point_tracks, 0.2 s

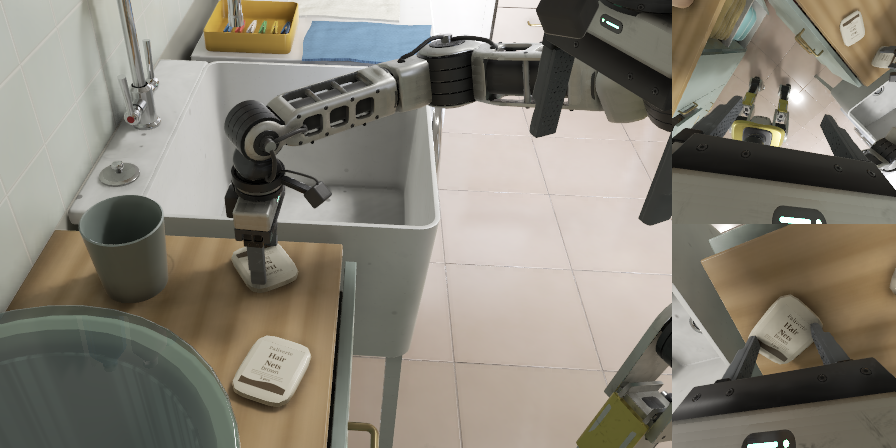R -102 46 962, -1 78 63, -12 63 -77, 72. L 191 -47 490, -1 77 63, -41 -58 70, 110. Camera 668, 1 -78 -63
0: (258.5, 187.6, 0.886)
1: (269.8, 234.7, 0.997)
2: (256.8, 277.3, 0.926)
10: (646.6, -4.3, 0.414)
11: (540.6, 116.4, 0.536)
12: (663.6, 208.4, 0.444)

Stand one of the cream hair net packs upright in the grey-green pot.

0: (259.2, 191.1, 0.889)
1: (270.6, 237.7, 1.000)
2: (257.7, 280.4, 0.929)
10: (645.5, -4.1, 0.414)
11: (539.9, 116.6, 0.536)
12: (662.6, 208.5, 0.444)
